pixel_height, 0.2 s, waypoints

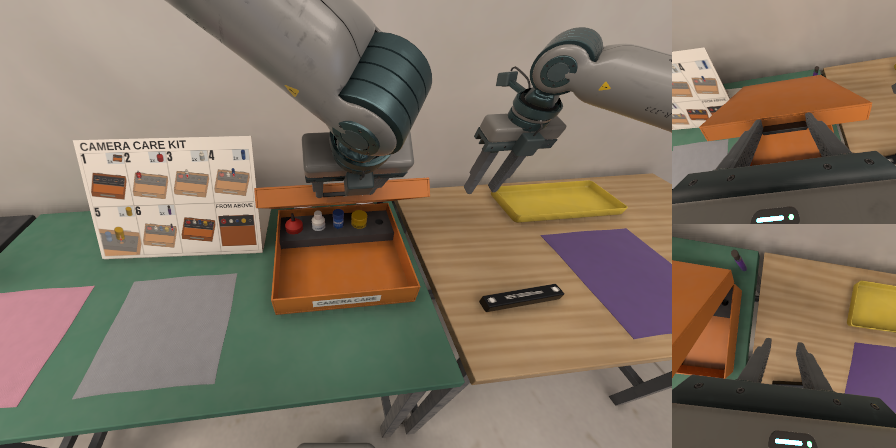R 325 353 491, -2 98 20, 99 0 10, 47. L 16 281 385, -6 79 61, 99 0 10, 80. Base. Head 0 44. Camera 562, 0 69 72, 100 0 0

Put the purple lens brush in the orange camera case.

R463177208500499500499 L344187280499500500497 B501500500 E499499
